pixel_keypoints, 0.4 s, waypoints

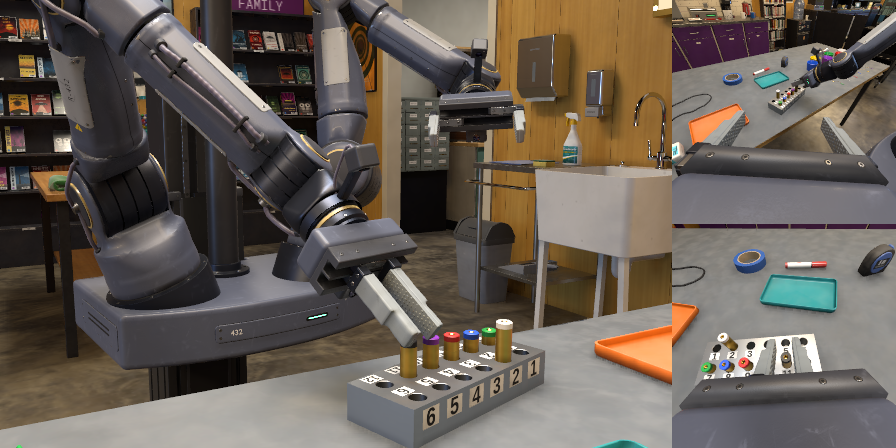R 75 95 618, 55 68 -49, -73 11 -67, 22. L 202 -128 962, -17 50 -85, -98 2 21, 110. Camera 1094, -1 -99 -15

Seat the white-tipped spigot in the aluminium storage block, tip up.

R545489539631607542605619544 L638323500
